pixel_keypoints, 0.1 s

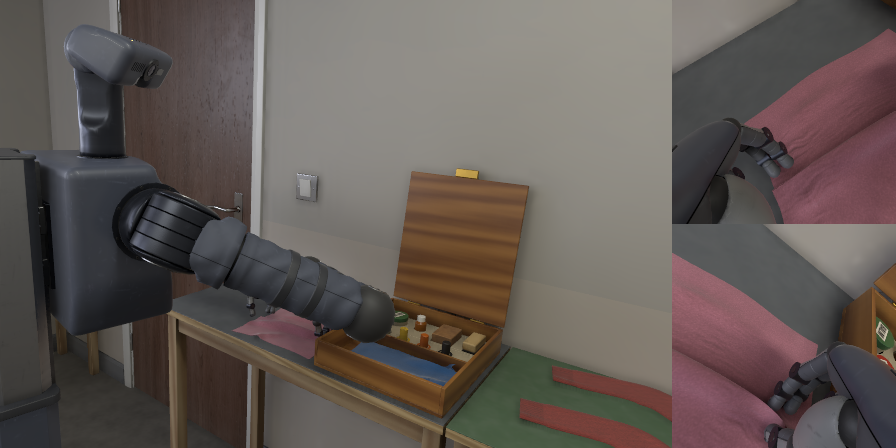R -31 283 1242, -10 97 21, 59 -11 80, 12, tips 15 35 124, 23 59 125, 6 65 124, -10 41 65, -21 40 58. L -200 231 1324, 3 100 -4, -58 -2 -82, 52, tips 15 -13 124, 24 -80 126, 6 -80 125, -10 -40 66, -21 -39 60. Base. Camera 564, 6 -97 -22

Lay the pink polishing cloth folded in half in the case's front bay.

R491599500482669498492663503t500500500i500500500m500500500r500500500l500500499 L425562503417629502433627497t500500500i500500500m500501500r500500500l500500500 B500500500
